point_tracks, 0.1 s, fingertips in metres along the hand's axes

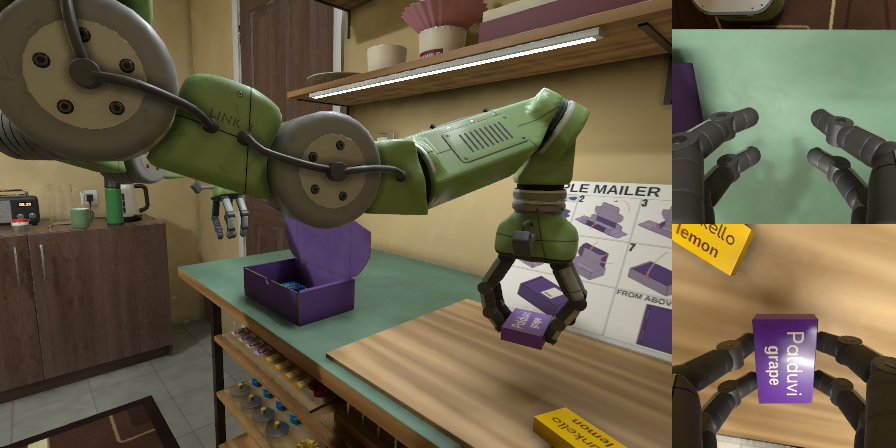R 257 131 506, 1 99 17, -81 -9 58, 42, tips 19 -28 146, 18 31 146, -18 30 146, -18 -29 146. L -276 23 999, 12 99 0, -62 8 78, 42, tips 19 29 146, 18 -29 146, -18 -28 146, -18 29 147. Base. Camera 1136, 1 -99 -16
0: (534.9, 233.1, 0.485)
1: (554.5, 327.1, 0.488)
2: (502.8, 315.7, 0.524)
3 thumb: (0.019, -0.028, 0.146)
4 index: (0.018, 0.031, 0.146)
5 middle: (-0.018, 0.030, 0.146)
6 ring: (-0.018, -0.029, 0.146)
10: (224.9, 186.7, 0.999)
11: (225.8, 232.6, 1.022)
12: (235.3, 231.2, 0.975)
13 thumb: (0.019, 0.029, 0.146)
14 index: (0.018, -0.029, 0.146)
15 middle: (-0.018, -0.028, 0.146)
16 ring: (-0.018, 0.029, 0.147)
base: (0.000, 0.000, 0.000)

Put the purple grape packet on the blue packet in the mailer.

0: (504.0, 215.7, 0.498)
1: (517.5, 305.6, 0.507)
2: (481.3, 297.8, 0.536)
3 thumb: (0.019, -0.013, 0.143)
4 index: (0.018, 0.010, 0.140)
5 middle: (-0.018, 0.010, 0.141)
6 ring: (-0.018, -0.009, 0.141)
10: (224.9, 186.7, 0.999)
11: (225.7, 232.6, 1.023)
12: (235.2, 231.2, 0.975)
16 ring: (-0.018, 0.028, 0.146)
